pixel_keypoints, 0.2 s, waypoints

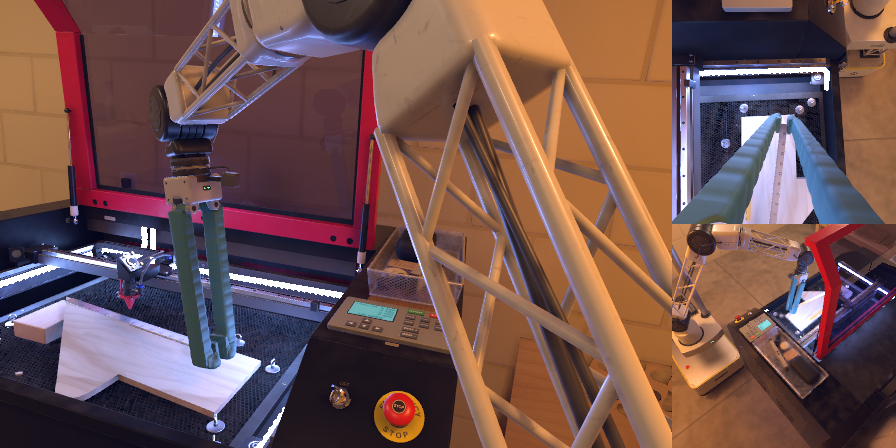R -215 223 781, 9 99 13, -44 16 -88, 14. Camera 1280, 7 -97 -24

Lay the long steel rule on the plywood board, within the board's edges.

R370616514381708505373716522
